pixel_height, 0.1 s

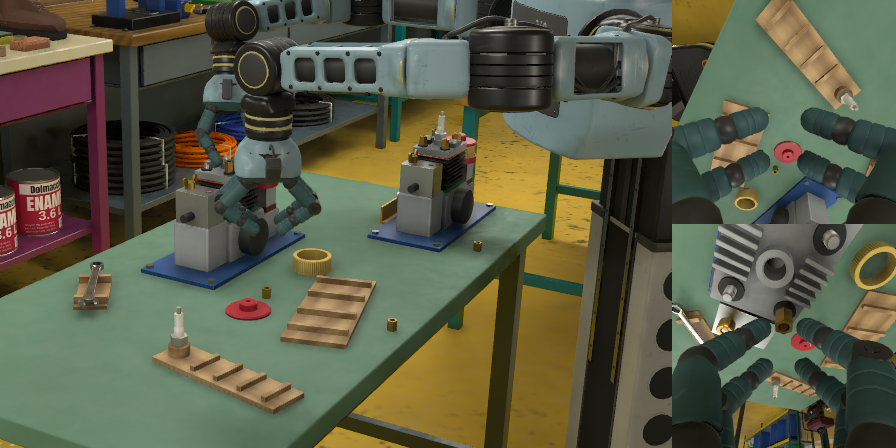R -161 460 1681, 0 96 -29, 100 0 0, 18, tips 19 -17 131, 19 17 131, -19 17 131, -19 -17 131. L -73 457 1295, 0 100 0, -99 0 -13, 19, tips 19 18 109, 19 -18 109, -19 -18 109, -19 18 109. Base. Camera 648, 1 32 95, 100 -3 0

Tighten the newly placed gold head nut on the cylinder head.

R226157188501501501495t500505500i500495500m500496500r500505500 L266235191500500500499t500500500i500500500m500500500r500500500 B500500500
